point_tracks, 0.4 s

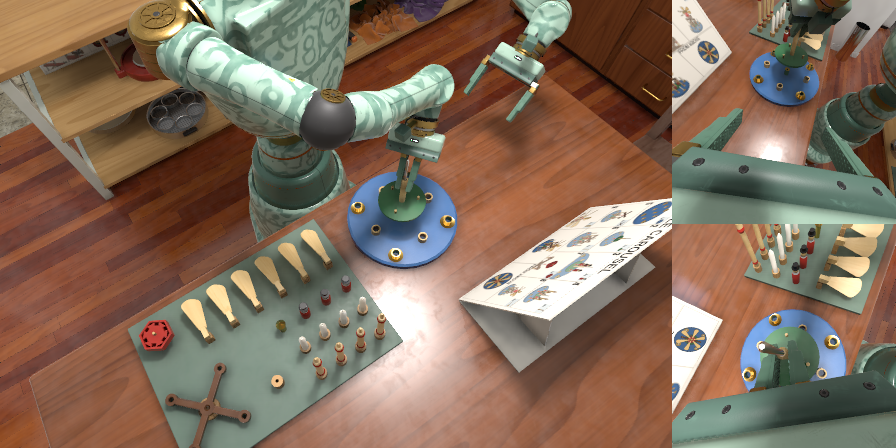R 149 -87 1002, -17 86 48, -93 -30 21, 13. L 356 -280 1065, -53 79 32, -69 -62 38, 110. Base. Camera 1765, -5 -47 -88
0: (417.4, 130.4, 0.945)
1: (410.6, 185.3, 0.999)
2: (396.1, 181.0, 1.006)
10: (522.9, 54.9, 1.026)
11: (466.3, 87.6, 1.089)
12: (512.2, 116.7, 1.040)
base: (0.000, 0.000, 0.000)

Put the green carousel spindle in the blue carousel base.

0: (419.1, 131.2, 0.958)
1: (409.8, 184.5, 1.013)
2: (401.0, 181.9, 1.017)
10: (522.8, 54.8, 1.025)
11: (466.3, 87.6, 1.089)
12: (512.2, 116.7, 1.040)
